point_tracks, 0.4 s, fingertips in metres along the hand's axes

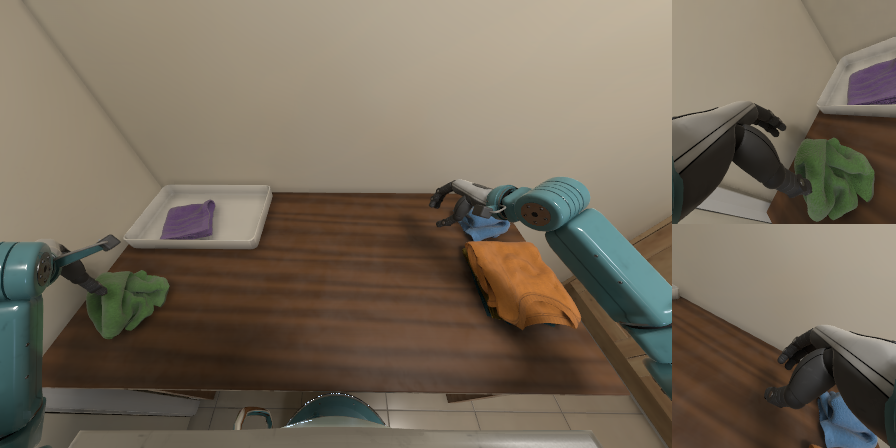R 254 -27 557, -34 49 80, 0 -85 52, 41, tips 15 19 124, 21 75 125, 4 75 125. L -489 99 434, -17 57 81, 83 52 -19, 83, tips 15 2 124, 21 -96 125, 4 -96 125. Base. Head 0 49. Camera 1353, 0 -66 -75
0: (478.4, 181.1, 0.461)
1: (440.2, 222.6, 0.541)
2: (434.2, 202.1, 0.573)
3 thumb: (0.015, 0.019, 0.124)
4 index: (0.021, 0.075, 0.125)
5 middle: (0.004, 0.075, 0.125)
10: (23.9, 243.6, 0.338)
11: (99.5, 289.6, 0.424)
12: (66.9, 259.5, 0.444)
13 thumb: (0.015, 0.002, 0.124)
14 index: (0.021, -0.096, 0.125)
15 middle: (0.004, -0.096, 0.125)
base: (0.000, 0.000, 0.000)
head: (-0.001, 0.849)

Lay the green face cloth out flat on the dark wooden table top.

0: (478.3, 181.0, 0.461)
1: (440.1, 222.5, 0.541)
2: (434.2, 202.1, 0.573)
3 thumb: (0.015, 0.018, 0.124)
10: (37.3, 263.9, 0.355)
11: (111.1, 301.3, 0.445)
12: (66.4, 282.3, 0.451)
13 thumb: (0.015, 0.001, 0.124)
head: (0.001, 0.850)
